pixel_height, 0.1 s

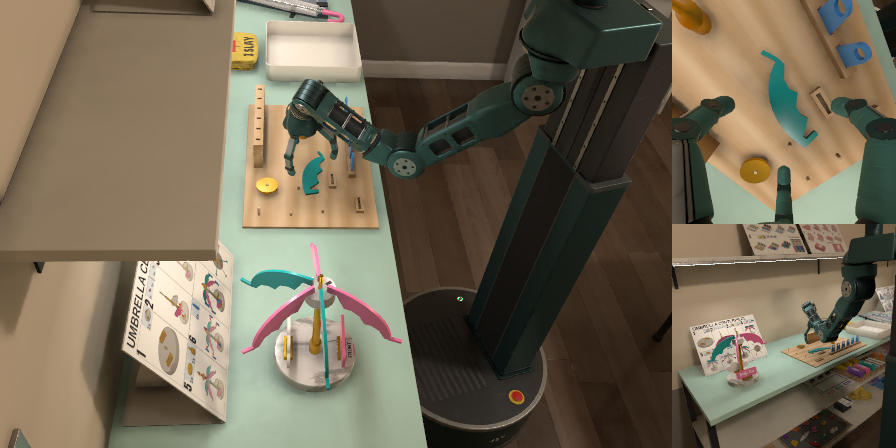R 5 1105 1298, 14 99 3, 45 -3 -89, 119, tips 0 -69 152, 58 33 152, -58 34 152. Base. Camera 1183, 5 72 69, 100 -7 0

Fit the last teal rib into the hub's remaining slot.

R307160057497509516482t500506500i489493500m511494500 B500500500
